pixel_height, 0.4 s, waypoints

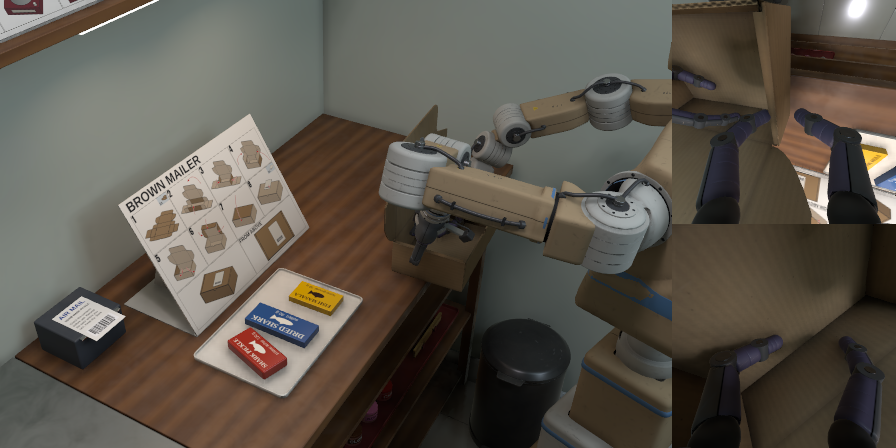R 232 1042 1411, -46 88 -13, -74 -46 -49, 67, tips 0 -10 140, 0 74 145. L 176 976 1256, -10 93 34, -42 27 -87, 27, tips 0 20 146, 0 -23 147. Base. Camera 1058, 0 58 81, 100 0 0

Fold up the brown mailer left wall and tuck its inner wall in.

R437240000499499499519t500477508i500496501 L418253077499500500486t500500500i500506498 B500500500
